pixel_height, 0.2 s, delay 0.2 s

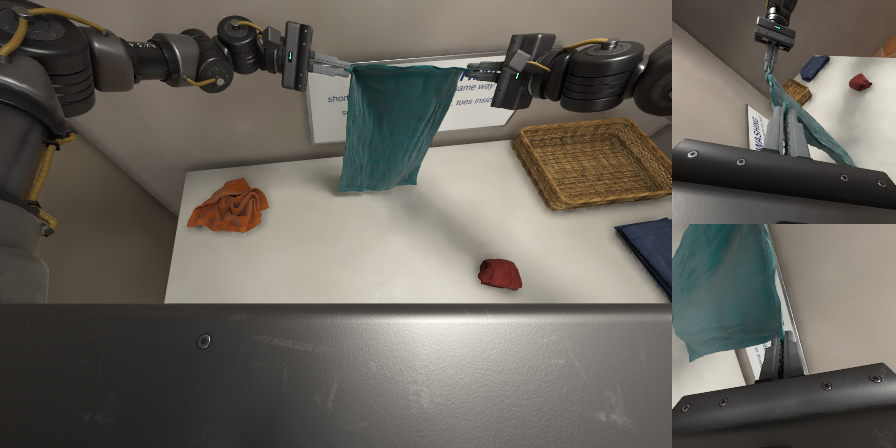R 280 325 516, -46 43 78, 0 -87 49, 3. L 16 326 522, 98 16 -10, -19 82 -54, 4. Base. Head 0 63. Camera 818, 0 89 45, 100 0 0

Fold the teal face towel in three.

R471094466494500500497 L342093464497502503496 B500500500 E499500
